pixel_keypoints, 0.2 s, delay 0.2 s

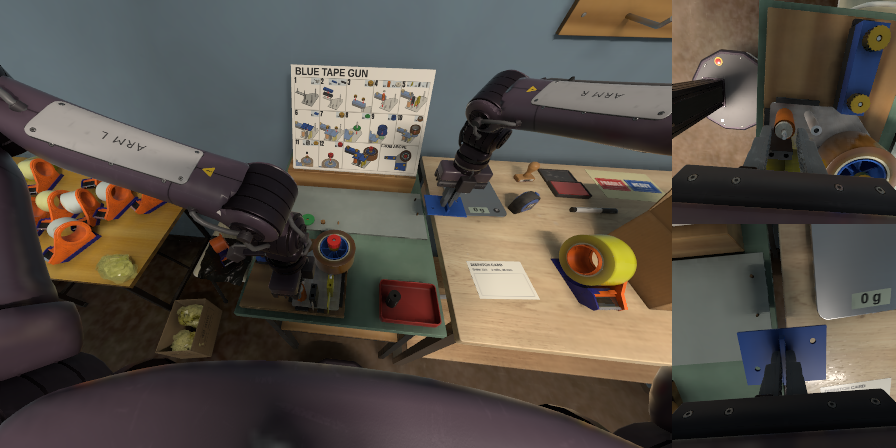R 306 -62 620, 0 60 80, 100 8 -6, 5. L -86 137 500, 0 60 80, 10 -79 60, 30. Base. Head 6 53. Camera 1438, 0 -60 -80

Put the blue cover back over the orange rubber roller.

R620411433596467443603467444 L448521483460549491456584482 B500500500 E501500
